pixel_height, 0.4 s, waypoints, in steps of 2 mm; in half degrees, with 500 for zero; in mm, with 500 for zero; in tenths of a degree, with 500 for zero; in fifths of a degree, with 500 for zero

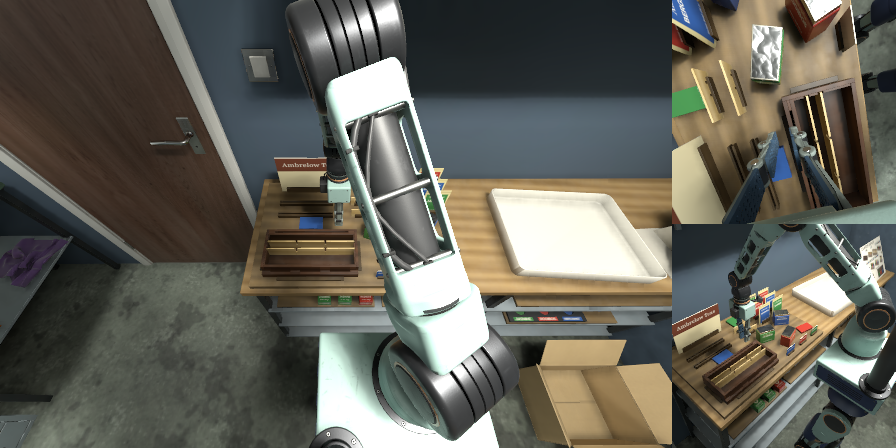R 8 660 490, 0 100 0, 0 0 -100, 22. Base. Head 0 55. Camera 1581, 0 82 57, 100 0 0

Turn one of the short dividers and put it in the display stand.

R358202457500500500502 B500500500
